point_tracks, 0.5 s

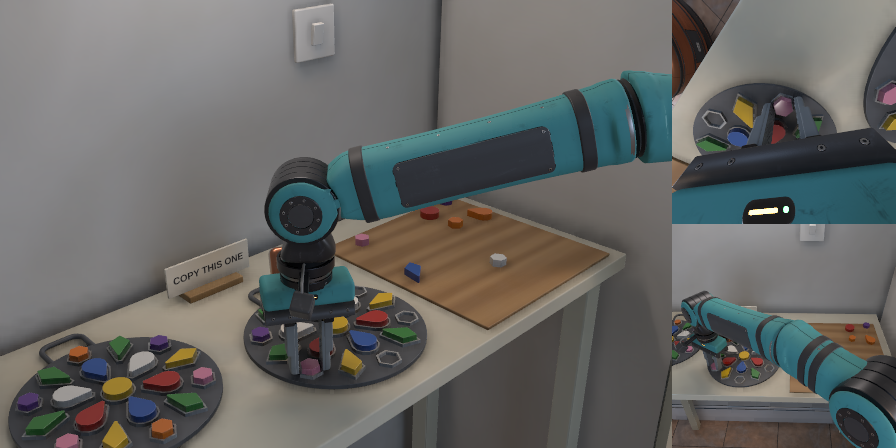R -34 175 981, 2 91 42, -98 10 -19, 29. Camera 597, -2 -91 -42
0: (305.4, 277.4, 0.931)
1: (327.2, 356.8, 0.986)
2: (289.4, 362.1, 0.977)

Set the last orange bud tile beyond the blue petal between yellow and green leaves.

0: (311.7, 249.4, 0.931)
1: (333.3, 330.2, 0.986)
2: (295.6, 335.5, 0.976)
